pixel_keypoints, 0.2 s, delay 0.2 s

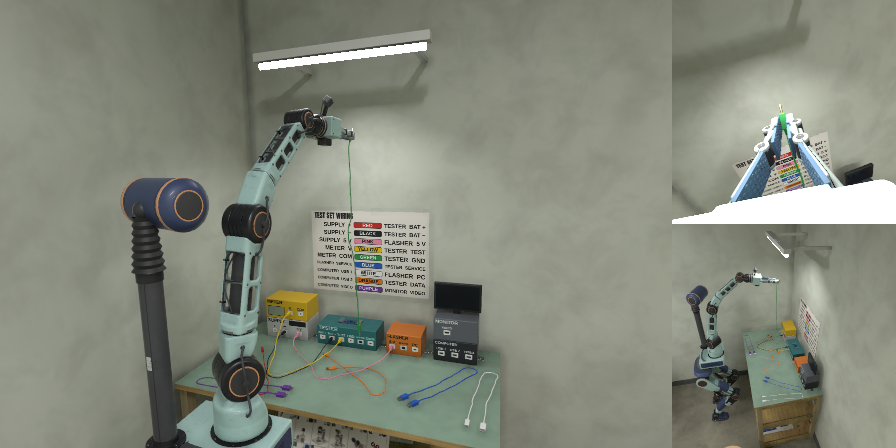R 40 -299 1409, 51 -4 86, 86 5 -51, 10. Base. Camera 1510, -3 -99 -15

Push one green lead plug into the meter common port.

R492359500508367498514367502
